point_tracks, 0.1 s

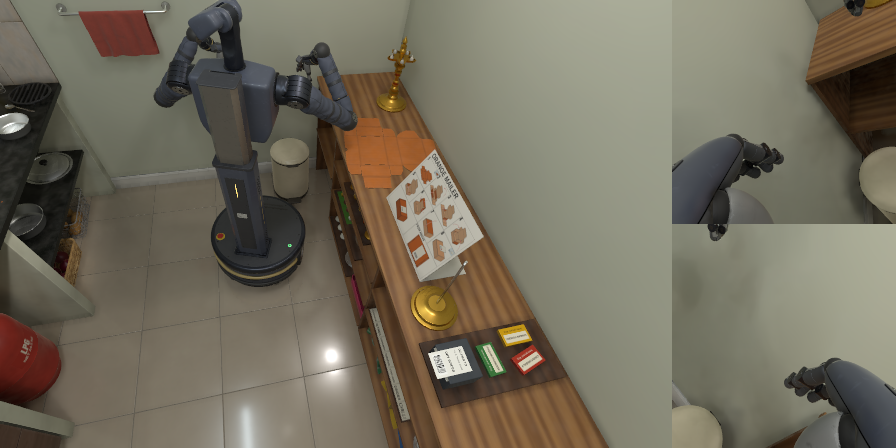R -154 -723 1756, -13 52 85, -52 -76 38, 96, tips 15 -12 123, 21 106 124, 4 106 125, -13 107 122, -28 104 102. L -529 -774 1760, 1 53 85, -70 61 -38, 96, tips 15 12 123, 21 -106 124, 4 -106 125, -13 -107 122, -28 -104 102. Base. Camera 1186, 7 -59 -80
0: (305.0, 53.1, 1.655)
1: (309.4, 82.8, 1.734)
2: (297.8, 68.5, 1.779)
3: (0.015, -0.012, 0.123)
4: (0.021, 0.106, 0.124)
5: (0.004, 0.106, 0.125)
6: (-0.013, 0.107, 0.122)
7: (-0.028, 0.104, 0.102)
10: (220.6, 42.0, 1.658)
11: (217.6, 70.8, 1.738)
12: (236.8, 60.3, 1.782)
13: (0.015, 0.012, 0.123)
14: (0.021, -0.106, 0.124)
15: (0.004, -0.106, 0.125)
16: (-0.013, -0.107, 0.122)
17: (-0.028, -0.104, 0.102)
base: (0.000, 0.000, 0.000)

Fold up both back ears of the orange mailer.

0: (305.2, 53.2, 1.655)
1: (309.5, 82.9, 1.734)
2: (298.0, 68.6, 1.779)
10: (220.7, 42.0, 1.659)
11: (217.7, 70.7, 1.738)
12: (236.8, 60.3, 1.782)
base: (0.005, 0.000, -0.088)
